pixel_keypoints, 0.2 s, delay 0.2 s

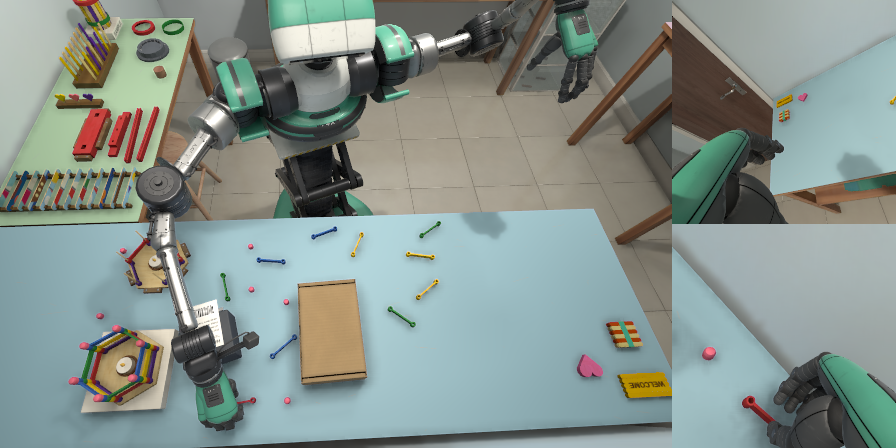R -228 404 765, -2 48 88, 29 84 -45, 17, tips 15 31 124, 21 63 125, 4 62 125, -13 63 121, -28 66 110. L 488 -329 774, -1 49 87, -37 -81 45, 96, tips 15 12 123, 21 -106 124, 4 -106 125, -13 -107 122, -28 -104 102. Base. Camera 912, 1 -48 -88

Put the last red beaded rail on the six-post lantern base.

R386762505399752502401774506t500500500i500500500m500500500r500500500l500500500 L743208500 B500500500
